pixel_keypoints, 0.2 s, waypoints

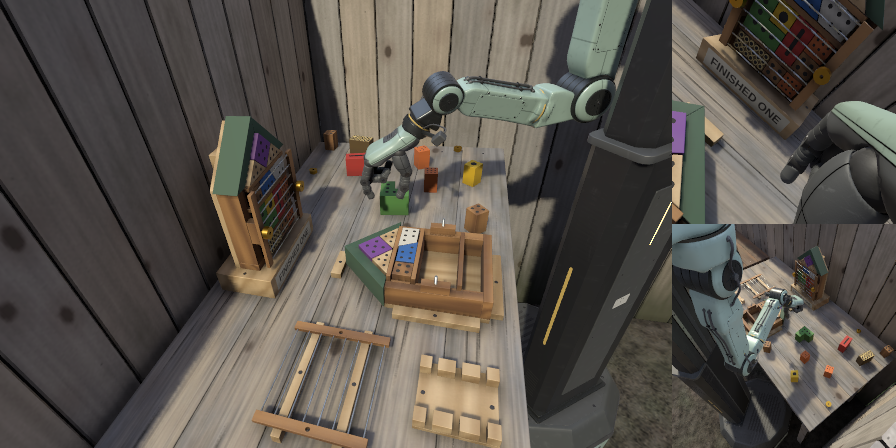R 121 -77 939, 10 80 59, -99 0 17, 32, tips 20 21 149, 20 92 150, 8 53 89, -13 48 79. Base. Camera 637, -10 -80 -59

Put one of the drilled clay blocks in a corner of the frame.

R546372544559436542536437541t500500500i500500500m500500500r500500500 B500500500
